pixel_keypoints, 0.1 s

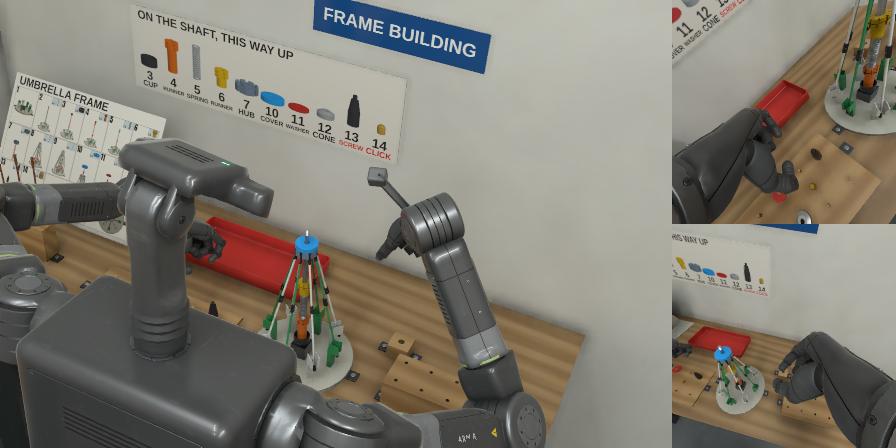R 82 40 1415, -48 52 70, 52 -48 71, 5, tips 15 32 124, 16 61 125, 6 43 74, -10 41 66, -22 40 59. L -269 90 1738, 5 86 50, -73 38 -58, 25, tips 16 -19 106, 17 -75 108, 6 -43 74, -10 -40 66, -21 -39 60. Base. Camera 1247, 6 -80 -59

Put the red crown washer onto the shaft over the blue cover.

R590476500545542499554529501t500500500i500500500m500500500r500500500l500500500 L341500521340582521357571518t501500501i500500500m500500500l500500500 B500500500
